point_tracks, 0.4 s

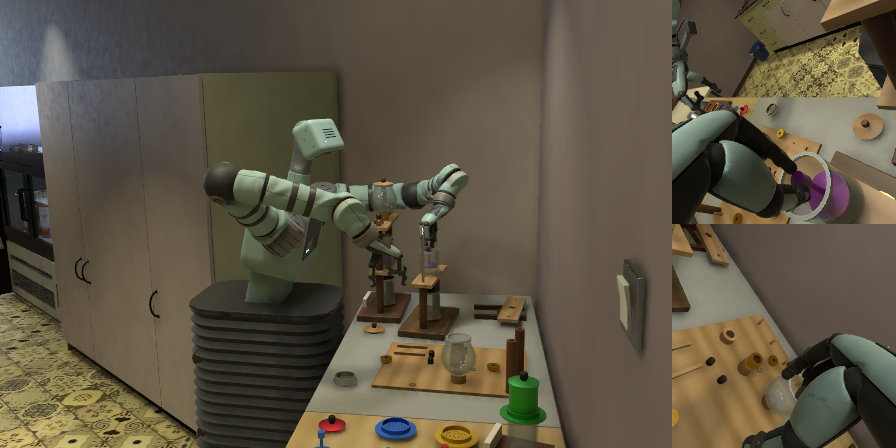R 124 137 1677, 3 98 21, 100 -5 8, 41, tips 12 3 104, 13 76 106, 5 37 62. L 263 60 2000, 2 98 19, 66 -16 73, 6, tips 13 -26 105, 13 -52 106, 6 -38 53. Base. Camera 697, -3 -98 -20
0: (386.9, 231.5, 1.651)
1: (374.9, 281.6, 1.674)
2: (400.2, 280.2, 1.679)
3: (0.012, 0.003, 0.104)
4: (0.013, 0.076, 0.106)
5: (0.005, 0.037, 0.062)
10: (428.4, 202.2, 1.977)
11: (430.8, 243.3, 2.010)
12: (425.5, 244.9, 1.991)
13: (0.013, -0.026, 0.105)
14: (0.013, -0.052, 0.106)
15: (0.006, -0.038, 0.053)
base: (0.000, 0.000, 0.000)

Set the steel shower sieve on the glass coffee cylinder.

0: (366.7, 266.7, 1.623)
1: (354.7, 317.8, 1.642)
2: (380.6, 315.2, 1.655)
3: (0.013, 0.002, 0.104)
4: (0.013, 0.077, 0.105)
10: (427.2, 180.2, 1.973)
11: (429.1, 221.5, 2.009)
12: (424.7, 223.4, 1.984)
13: (0.013, -0.023, 0.105)
14: (0.012, -0.055, 0.106)
15: (0.006, -0.037, 0.058)
